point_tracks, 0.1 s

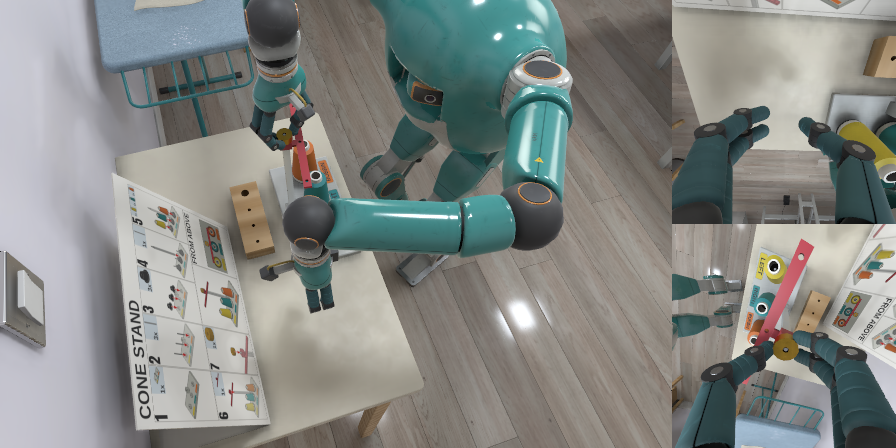R -88 -157 871, -2 49 87, -77 55 -32, 18, tips 0 -18 146, 12 18 146, -12 17 146. L -38 113 892, 0 49 87, -29 -83 47, 32, tips 0 25 145, 12 -24 147, -12 -24 147. Base. Camera 964, 2 -49 -87
0: (278.3, 81.5, 0.766)
1: (292.7, 126.9, 0.877)
2: (275.0, 137.8, 0.865)
3: (0.000, -0.018, 0.146)
4: (0.012, 0.018, 0.146)
5: (-0.012, 0.017, 0.146)
10: (311.0, 257.5, 0.788)
11: (309.6, 273.9, 0.905)
12: (317.4, 300.1, 0.880)
13: (0.000, 0.025, 0.145)
14: (0.012, -0.024, 0.147)
15: (-0.012, -0.024, 0.147)
base: (0.000, 0.000, 0.000)

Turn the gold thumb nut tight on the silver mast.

0: (278.2, 81.7, 0.766)
1: (289.2, 129.0, 0.875)
2: (278.4, 135.7, 0.867)
3: (0.000, -0.001, 0.138)
4: (0.012, 0.006, 0.141)
5: (-0.012, 0.005, 0.141)
10: (310.9, 257.6, 0.788)
11: (309.5, 273.8, 0.905)
12: (317.4, 300.2, 0.880)
13: (0.000, 0.026, 0.145)
14: (0.012, -0.023, 0.147)
